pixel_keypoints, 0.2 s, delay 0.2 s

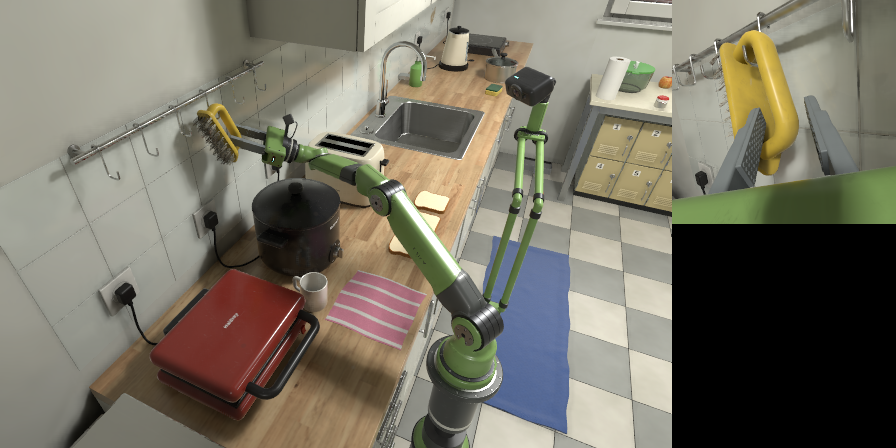R -265 -228 1085, -92 -23 -31, -6 -71 70, 44. Camera 1797, 0 -79 -62

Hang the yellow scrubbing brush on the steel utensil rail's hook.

R462394516416389509419359525
